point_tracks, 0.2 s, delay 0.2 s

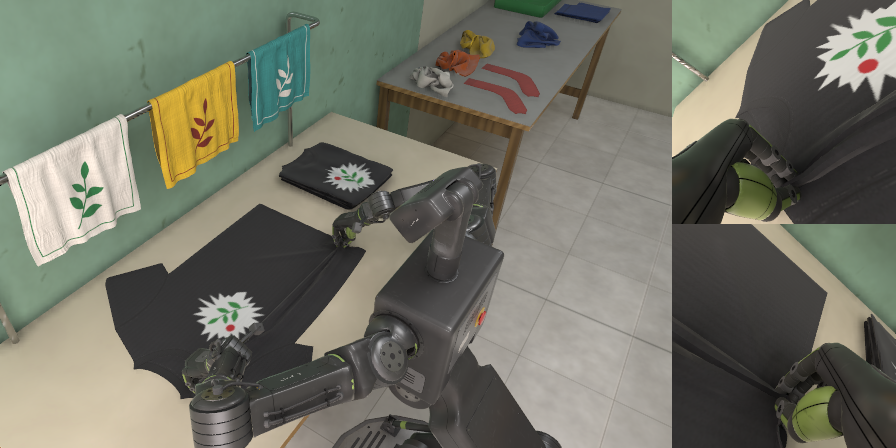R 25 66 1739, -4 77 63, -85 -36 39, 0, tips 15 49 120, 20 61 127, 3 57 125, -12 52 122, -28 54 109. L -302 377 1343, -4 77 64, 83 37 -41, 2, tips 15 -35 125, 21 -51 126, 4 -51 125, -13 -48 122, -27 -49 109. Base. Camera 1968, 3 -77 -63
0: (344.7, 214.0, 1.663)
1: (345.7, 245.5, 1.735)
2: (340.2, 243.1, 1.743)
3: (0.015, 0.049, 0.120)
4: (0.020, 0.061, 0.127)
5: (0.003, 0.057, 0.125)
6: (-0.012, 0.052, 0.122)
7: (-0.028, 0.054, 0.109)
10: (203.4, 348.7, 1.267)
11: (212.5, 382.3, 1.339)
12: (205.8, 377.9, 1.348)
13: (0.015, -0.035, 0.125)
14: (0.021, -0.051, 0.126)
15: (0.004, -0.051, 0.125)
16: (-0.013, -0.048, 0.122)
17: (-0.027, -0.049, 0.109)
base: (0.000, 0.000, 0.000)

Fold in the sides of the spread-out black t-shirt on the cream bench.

0: (343.9, 211.6, 1.663)
1: (345.2, 243.2, 1.734)
2: (339.7, 240.9, 1.742)
3: (0.020, 0.071, 0.107)
4: (0.019, 0.036, 0.116)
5: (0.005, 0.045, 0.120)
6: (-0.012, 0.050, 0.122)
7: (-0.028, 0.053, 0.109)
10: (201.1, 346.4, 1.263)
11: (210.2, 380.1, 1.335)
12: (204.0, 376.1, 1.343)
13: (0.020, -0.076, 0.104)
14: (0.018, -0.029, 0.114)
15: (0.005, -0.041, 0.120)
16: (-0.012, -0.047, 0.122)
